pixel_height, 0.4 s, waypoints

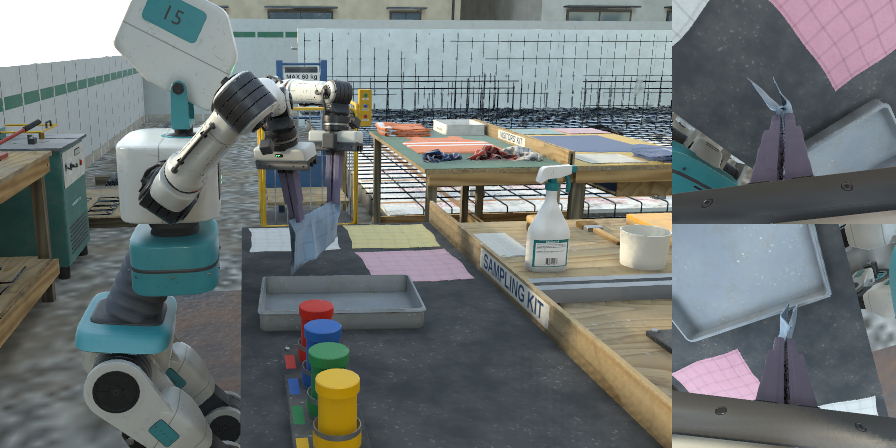R -86 371 1554, 15 97 19, -89 6 44, 2. L -6 372 1735, -4 98 -18, 91 -4 -42, 3. Base. Camera 558, 0 24 97, 100 0 0

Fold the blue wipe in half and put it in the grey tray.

R295216188497519494498 L344200188500518492503 B500500500
